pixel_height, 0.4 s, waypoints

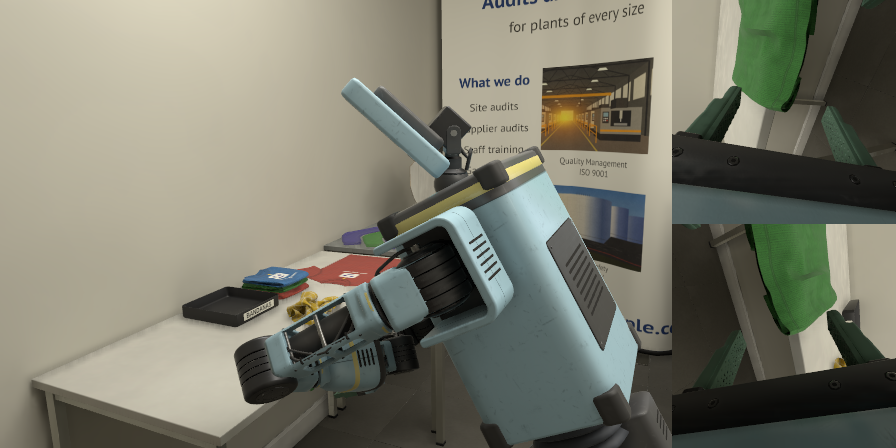R 10 593 1341, -87 43 24, -39 -90 20, 85. L -37 592 1239, -70 44 56, 41 89 -19, 85. Base. Camera 616, -1 19 98, 100 4 0

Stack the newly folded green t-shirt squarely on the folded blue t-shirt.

R338358008506500513500 L318378007507500514500 B500500500
